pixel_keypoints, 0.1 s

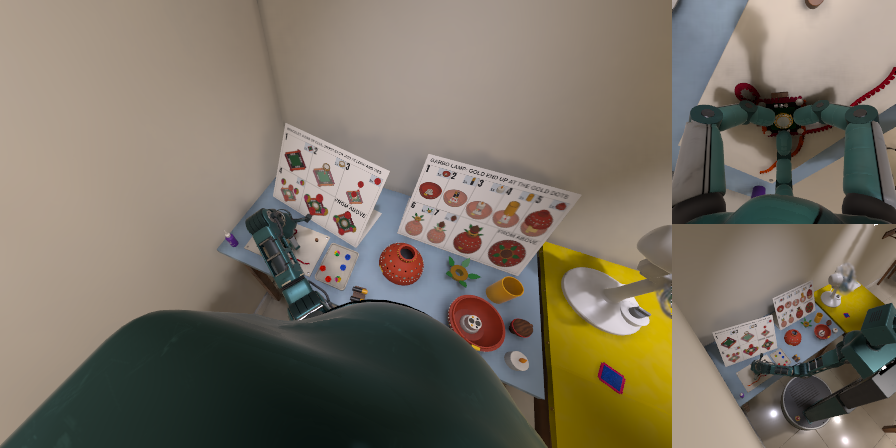R -179 67 826, 0 55 84, -24 81 -53, 25, tips 0 -20 136, 18 11 136, -18 10 136. Base. Camera 1487, 0 -55 -84

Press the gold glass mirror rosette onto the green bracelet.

R445497477455514483449534476t500500500i500501500m500501500 B500500500
